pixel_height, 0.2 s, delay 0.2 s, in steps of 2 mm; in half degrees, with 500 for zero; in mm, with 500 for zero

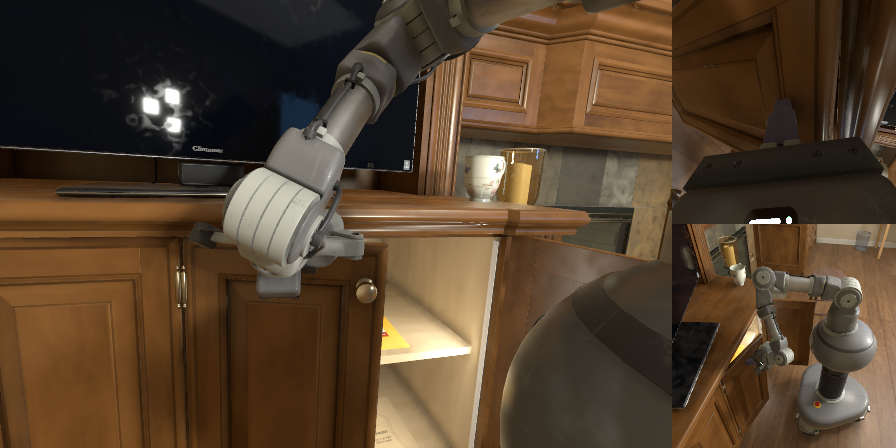R -74 155 460, -9 52 85, -6 -85 52, 0. Camera 851, 1 15 99, 100 -4 0

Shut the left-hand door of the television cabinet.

R286270346512490502500
